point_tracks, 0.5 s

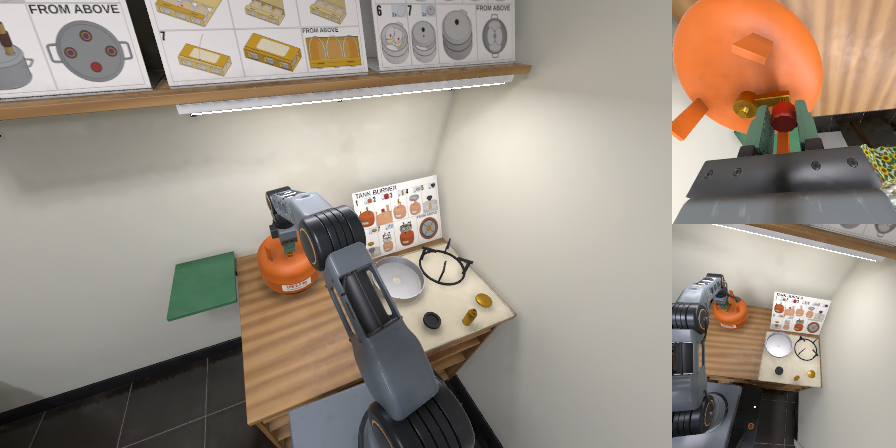R -164 71 853, -1 75 66, 37 62 -69, 29. Base. Camera 842, 0 -75 -66
0: (282.7, 216.9, 0.773)
1: (285.6, 239.0, 0.870)
2: (289.0, 248.7, 0.836)
base: (0.000, 0.000, 0.000)

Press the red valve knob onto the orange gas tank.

0: (284.5, 223.6, 0.794)
1: (287.5, 245.5, 0.886)
2: (290.1, 252.9, 0.861)
